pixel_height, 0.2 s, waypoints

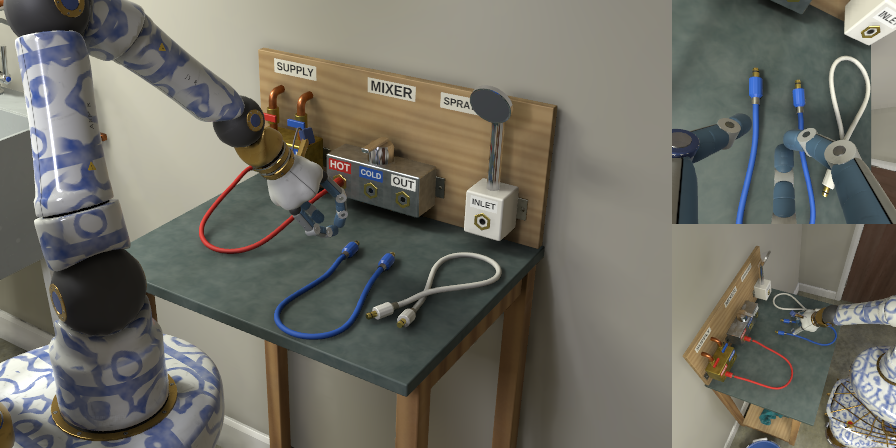R -10 663 1294, 53 80 28, 59 -10 -80, 23, tips 0 -41 147, 7 4 147, -7 4 147. Base. Camera 763, 0 46 89, 100 1 0

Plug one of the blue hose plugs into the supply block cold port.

R344227070502470495499t500500500i499500500m501500500 B500500500
